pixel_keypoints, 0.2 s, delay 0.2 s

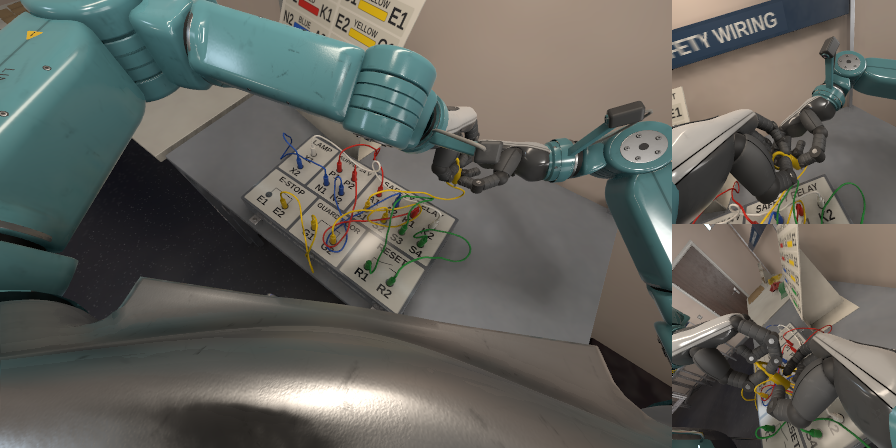R 194 -74 380, -86 51 1, -35 -61 71, 9, tips 18 30 108, 18 64 107, 6 44 73. L 196 -89 368, 43 52 74, -53 81 -27, 0, tips 17 -37 106, 22 -53 108, 7 -45 63. Base. Camera 1353, 0 -44 -90

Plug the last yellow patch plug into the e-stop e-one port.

R676378500621438500609426500t500500499i499500500m500500501 L614317500615424500620411500t501496499i498505497m500500500 B500500500
